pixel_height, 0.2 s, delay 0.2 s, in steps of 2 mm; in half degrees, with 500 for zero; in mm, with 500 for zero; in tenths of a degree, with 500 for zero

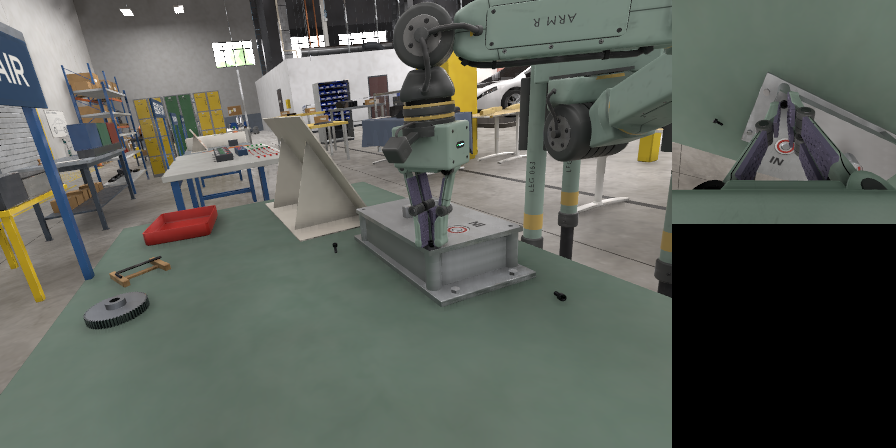R 114 186 491, 0 100 0, -70 0 71, 8. Base. Camera 1139, -4 30 95, 99 12 0

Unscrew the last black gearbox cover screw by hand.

R429231477501389500492
